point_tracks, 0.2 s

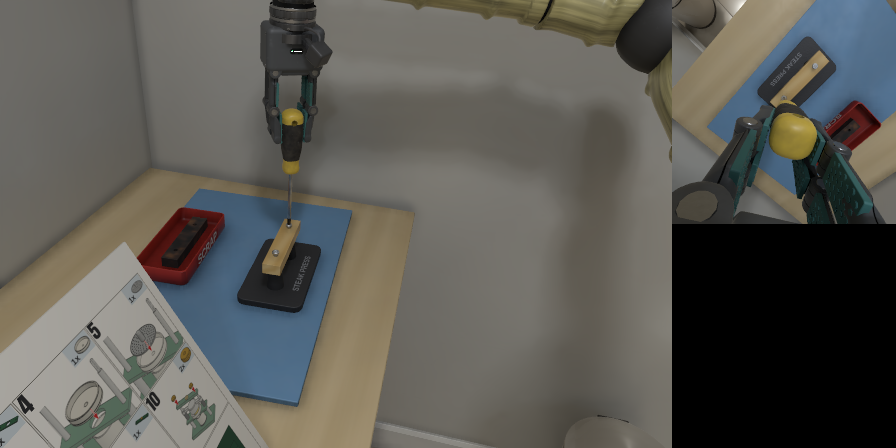R -71 -149 807, -8 85 52, -95 9 -29, 31. Base. Camera 1360, 7 -85 -53
0: (290.9, 43.3, 0.744)
1: (304.7, 123.9, 0.815)
2: (271.7, 125.3, 0.800)
base: (0.000, 0.000, 0.000)

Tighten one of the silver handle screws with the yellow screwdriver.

0: (293.1, 46.5, 0.746)
1: (303.7, 128.9, 0.808)
2: (276.7, 125.7, 0.810)
